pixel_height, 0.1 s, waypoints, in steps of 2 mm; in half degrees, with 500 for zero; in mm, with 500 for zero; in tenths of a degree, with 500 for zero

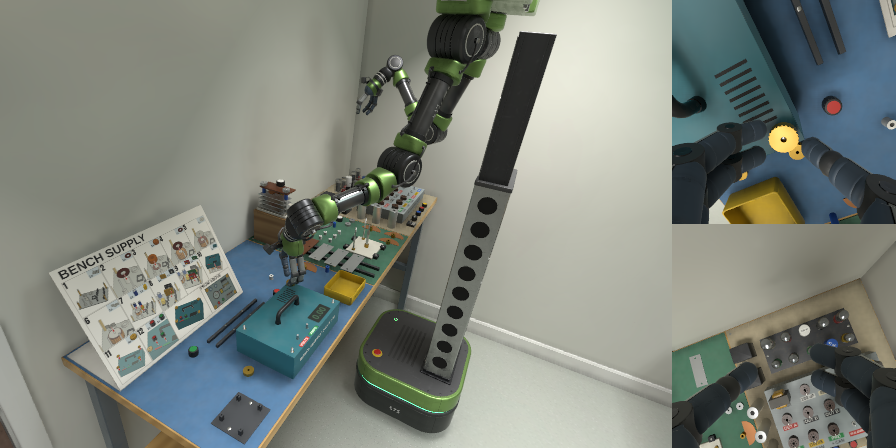R 153 313 1775, -31 93 21, 67 6 74, 42, tips 0 -30 145, 12 29 147, -12 29 146. L -76 643 890, 1 100 -1, -53 1 85, 28, tips 0 23 146, 12 -22 147, -12 -22 146. Base. Camera 1556, 4 46 89, 100 -9 0

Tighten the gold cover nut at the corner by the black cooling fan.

R362110621500500500499t500500500i500500500m500500500 L290275457499379502499t500500500i500500500m500500500 B500499500
